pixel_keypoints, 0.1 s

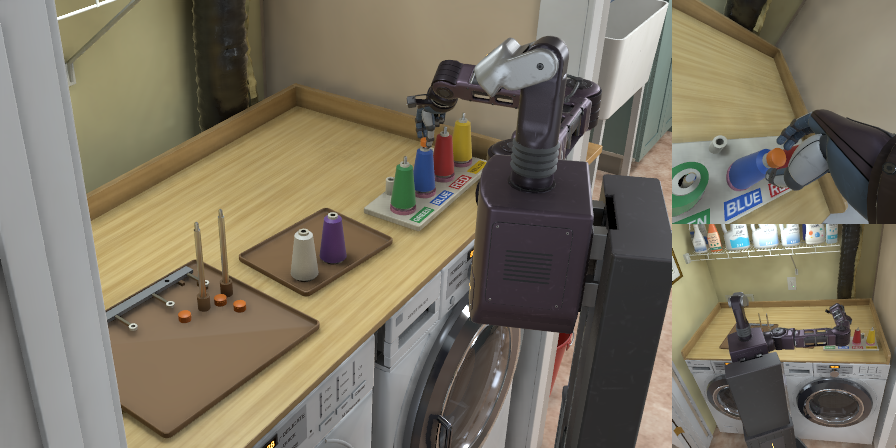R 199 -190 2043, 0 85 52, -19 -51 84, 34, tips 12 17 104, 20 62 105, 5 63 106, -8 34 55, -18 33 50. Base. Camera 1054, 0 -85 -52

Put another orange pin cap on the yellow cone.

R591288497593372496585355499t500500500i500500500m500499500r500499501l500500500 B500500500
